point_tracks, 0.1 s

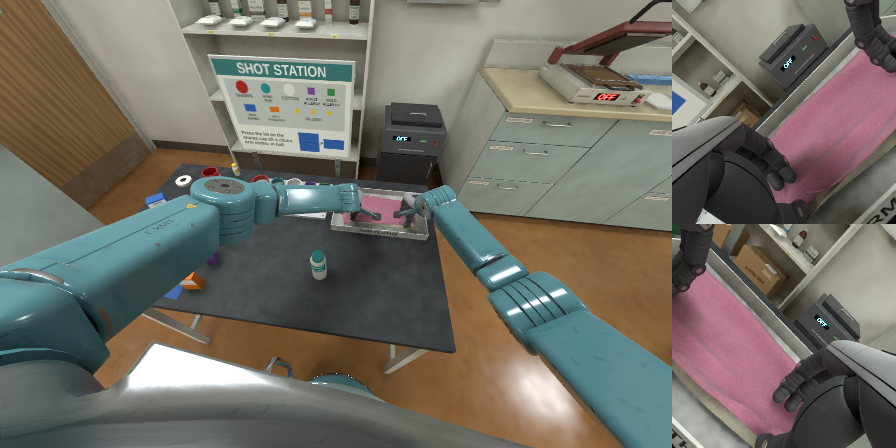R 233 -17 754, 0 60 80, 7 -79 60, 34, tips 15 23 124, 21 71 125, 4 73 125. L 62 -32 770, 1 57 82, -20 81 -56, 20, tips 16 -31 123, 21 -65 124, 4 -69 124. Base. Camera 609, 0 -63 -78
0: (414.3, 192.4, 0.659)
1: (405.1, 224.3, 0.738)
2: (403.2, 211.7, 0.771)
3: (0.015, 0.023, 0.124)
4: (0.021, 0.071, 0.125)
5: (0.004, 0.073, 0.125)
10: (355.1, 189.3, 0.671)
11: (352.2, 218.3, 0.758)
12: (354.0, 209.1, 0.781)
13: (0.016, -0.031, 0.123)
14: (0.021, -0.065, 0.124)
15: (0.004, -0.069, 0.124)
base: (0.000, 0.000, 0.000)

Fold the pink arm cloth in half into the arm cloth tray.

0: (413.9, 190.9, 0.664)
1: (404.9, 222.2, 0.744)
2: (403.2, 211.6, 0.773)
3: (0.015, 0.026, 0.124)
4: (0.021, 0.067, 0.125)
5: (0.004, 0.068, 0.125)
10: (355.2, 188.2, 0.673)
11: (352.3, 216.4, 0.762)
12: (353.9, 208.3, 0.782)
13: (0.016, -0.034, 0.122)
14: (0.021, -0.063, 0.124)
15: (0.004, -0.067, 0.124)
